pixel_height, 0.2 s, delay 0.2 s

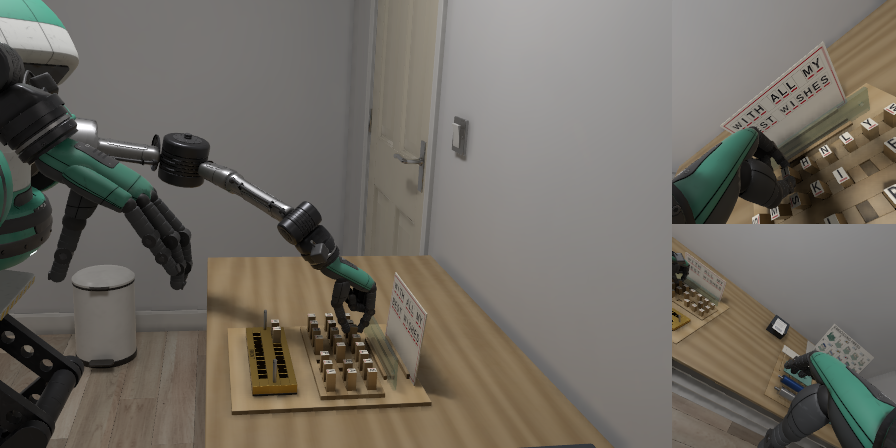R -206 240 682, 0 100 0, 99 0 11, 96, tips 15 -12 123, 21 106 124, 4 106 125, -13 107 122, -28 104 102. L 55 526 1243, 0 100 -1, -98 0 -20, 2, tips 15 -34 123, 16 -59 125, 6 -44 66, -10 -41 59, -21 -40 53. Base. Camera 579, 1 26 97, 100 -4 0

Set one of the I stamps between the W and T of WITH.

R118270339 L339297108500500500498t501491497i501508497m500500497r500499499l500499498 B500500500
